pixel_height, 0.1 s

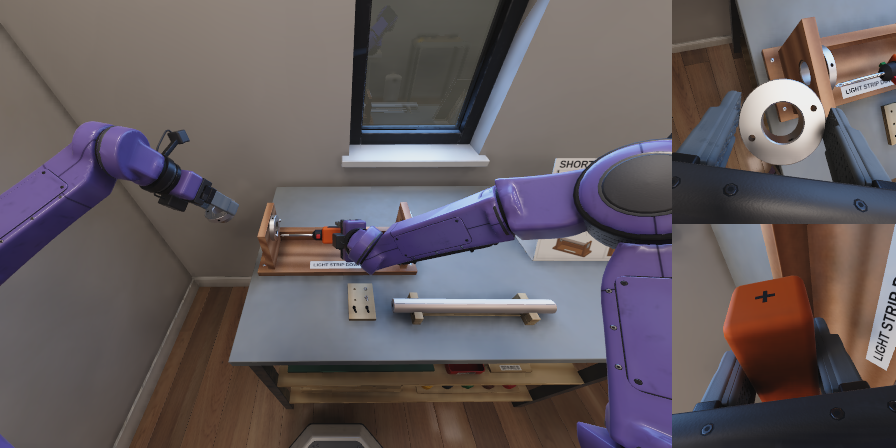R 14 492 454, -27 60 76, 1 79 -62, 46. L -268 363 423, 33 86 40, 90 -16 -40, 71. Base. Head 0 45. Camera 606, 0 71 71, 100 0 0

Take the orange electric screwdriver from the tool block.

R339232117500500500490 L218204243500500500490 B500500500
